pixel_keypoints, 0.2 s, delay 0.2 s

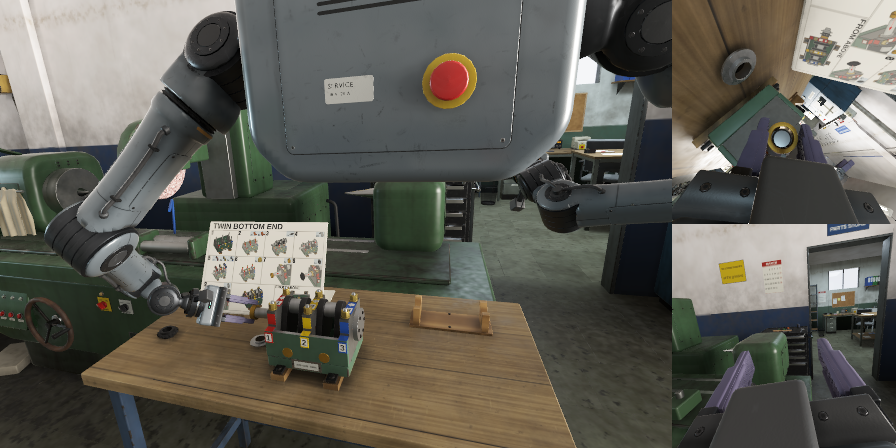R 434 -180 886, 11 -46 88, 98 -10 -18, 80. L -223 228 914, 86 26 44, 13 -95 30, 37. Base. Camera 1370, -5 -96 -28

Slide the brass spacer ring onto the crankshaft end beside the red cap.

R687415500 L371619497419623492418635504 B500500500
